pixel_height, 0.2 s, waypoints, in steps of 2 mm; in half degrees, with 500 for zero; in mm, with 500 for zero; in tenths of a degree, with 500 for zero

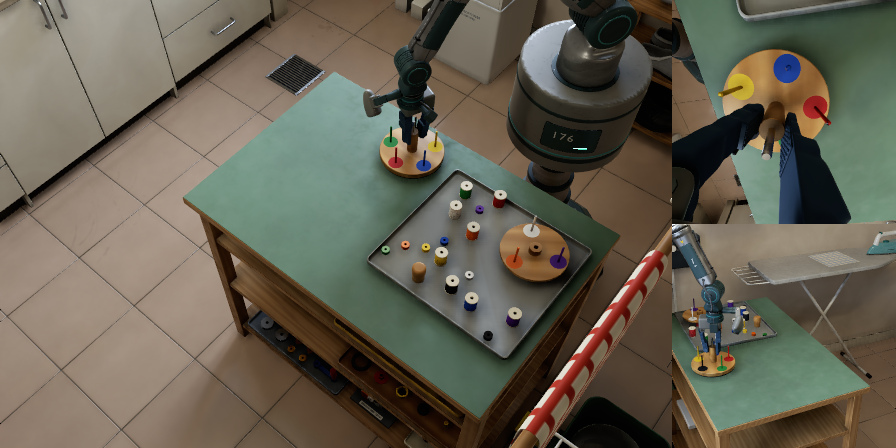R 137 1433 1295, 1 100 -1, -91 0 -42, 26. Base. Camera 2331, -3 81 58, 100 4 0

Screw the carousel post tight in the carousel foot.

R407135449502558500492 B500500500
